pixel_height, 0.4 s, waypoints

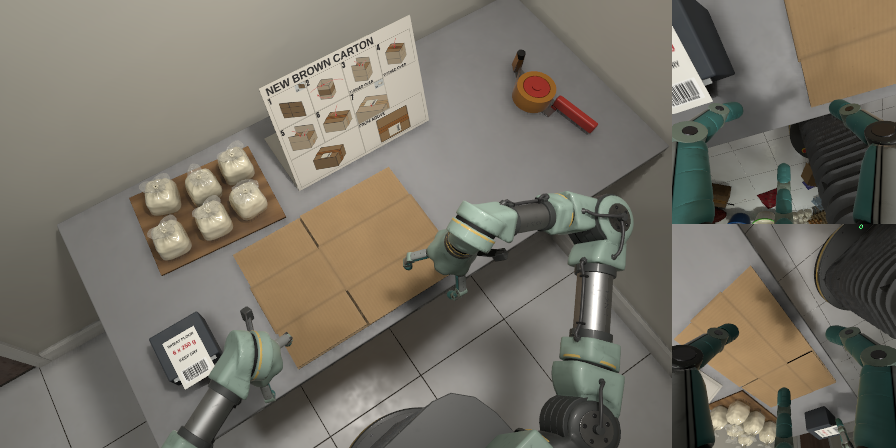R 211 1048 359, -9 100 3, -56 -2 -83, 105, tips 0 -64 147, 51 30 147, -51 30 147. L -148 1119 173, -1 100 9, 71 -6 71, 104, tips 0 64 147, 51 -29 147, -51 -29 147. Base. Camera 1252, 0 92 40, 100 0 0

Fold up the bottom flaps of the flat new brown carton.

R444239175518442515479t500513500i491495500m509495500 L261349131520482499470t500488500i484510500m516510500
